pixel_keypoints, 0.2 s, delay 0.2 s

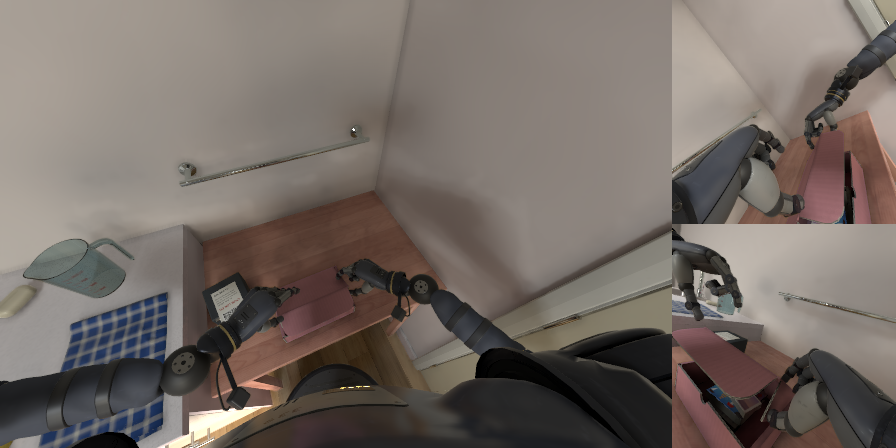R 28 181 674, -60 48 64, -63 -78 0, 27, tips 15 18 125, 15 75 125, 7 44 74, -10 40 66, -22 39 59. L -119 199 549, 37 18 91, -50 86 4, 45, tips 15 -6 125, 15 -87 125, 6 -44 74, -10 -40 66, -21 -39 59. Base. Head -10 52. Camera 762, 0 -62 -79

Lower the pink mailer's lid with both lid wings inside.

R536567501512595500505581500t501500500i500498500m500500500r500500500l500500500 L429620513451638495461600523t500500500i500501500m500500500r500500499l500500500 B500500500
